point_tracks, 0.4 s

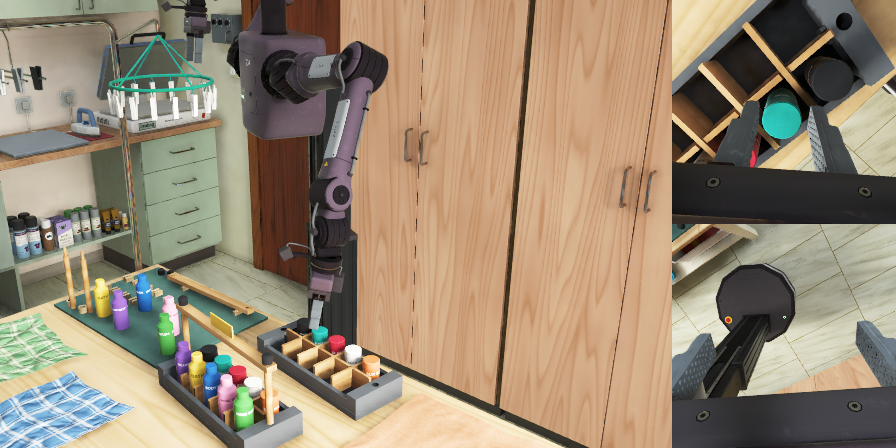R -434 -507 2155, -9 97 25, -39 -26 88, 110. L -45 206 1539, -17 92 35, 7 -34 94, 38. Base. Camera 827, 0 -94 -34
0: (194.3, 16.4, 2.125)
1: (197.4, 58.3, 2.097)
2: (188.5, 56.0, 2.212)
10: (323.1, 267.9, 1.497)
11: (315.5, 311.3, 1.566)
12: (312.9, 323.6, 1.512)
base: (0.000, 0.000, 0.000)

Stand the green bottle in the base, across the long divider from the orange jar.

0: (194.2, 16.4, 2.126)
1: (197.3, 58.2, 2.097)
2: (188.5, 56.1, 2.213)
10: (283.8, 256.6, 1.494)
11: (278.0, 300.5, 1.563)
12: (273.8, 312.5, 1.509)
